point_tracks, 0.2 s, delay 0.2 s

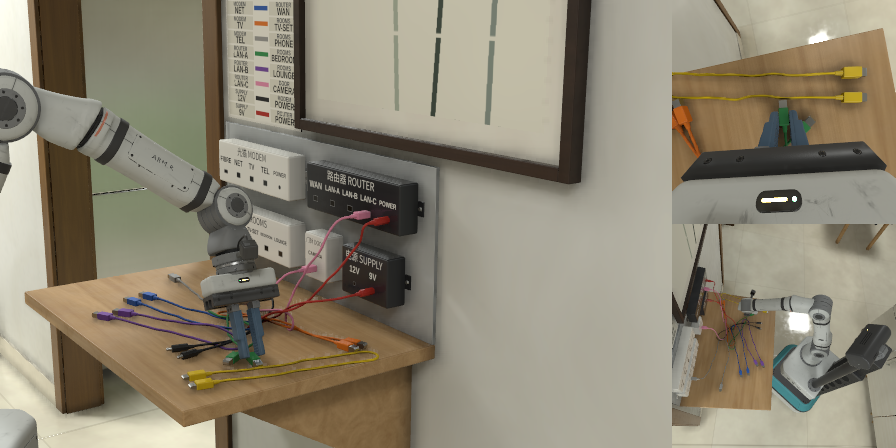R -132 195 1530, 20 97 -15, -88 11 -46, 15. Base. Camera 564, 0 -97 -23
0: (236.0, 273.3, 1.548)
1: (260.5, 346.6, 1.538)
2: (240.1, 350.4, 1.522)
base: (0.000, 0.000, 0.000)

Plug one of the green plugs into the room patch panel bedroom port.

0: (235.4, 267.2, 1.547)
1: (255.6, 341.3, 1.534)
2: (243.8, 343.5, 1.524)
